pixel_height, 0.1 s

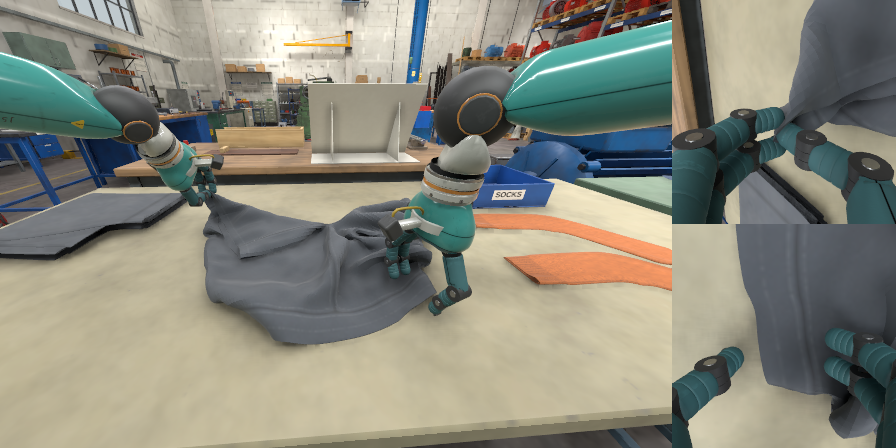R 119 241 274, -5 99 9, -44 -11 89, 59, tips 0 -38 145, 12 37 147, -12 38 147. L -294 184 519, -5 71 70, 5 70 -71, 0, tips 0 4 142, 12 -8 145, -12 -5 144. Base. Head -4 27. Camera 269, 0 45 89, 100 0 0

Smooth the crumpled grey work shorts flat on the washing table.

R414288020500500500501t500500500i500500500m500500500 L206191085t500479486i500520490m500517491 B500500500
